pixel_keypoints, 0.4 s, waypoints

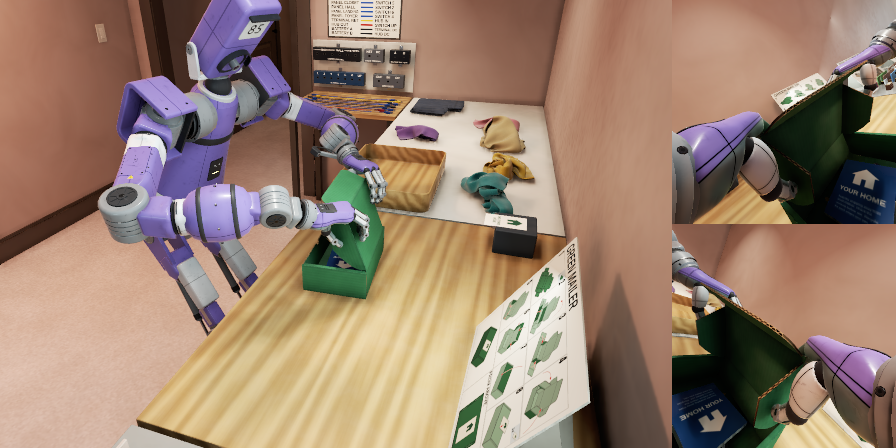R 31 28 1119, 37 64 68, 86 -51 1, 40, tips 12 19 124, 21 74 125, 4 74 125, -12 69 122. L 83 -63 1292, 17 99 0, -63 10 77, 42, tips 12 -17 124, 21 -74 125, 4 -75 125, -13 -70 121. Base. Camera 701, -1 -89 -46

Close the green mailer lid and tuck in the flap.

R487478512493539511520516512t505492501i500507500m500506500r500511500 L517410511516476514533471508t505505500i500493501m500495501r500490500 B500500500
